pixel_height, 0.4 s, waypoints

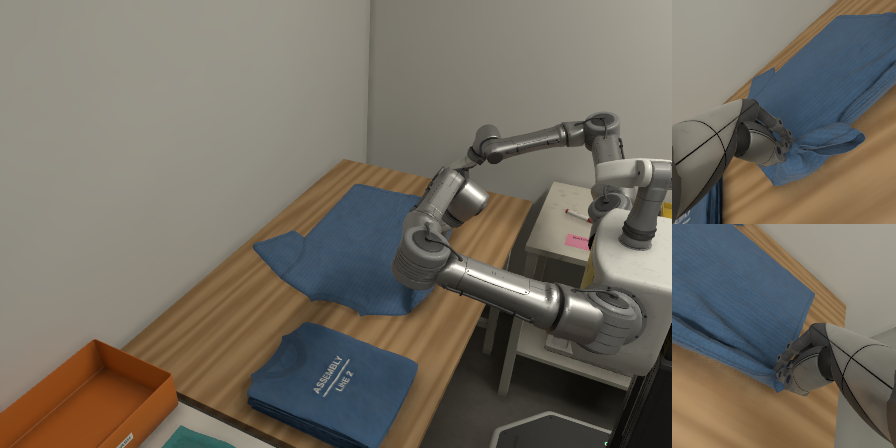R 434 1002 1775, 15 99 -8, -88 17 44, 0, tips 19 53 130, 27 62 136, 6 59 134, -11 55 131. L 266 928 1303, 8 100 -5, 84 -9 -54, 0, tips 21 -62 127, 30 -65 137, 6 -47 130, -11 -51 131. Base. Camera 1073, 0 54 84, 100 1 0

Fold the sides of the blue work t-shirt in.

R453190078497500492500t503527484i494476489m500489495r500499500 L414242166498498497500t502480486i490530486m500501499r500500500 B500500500
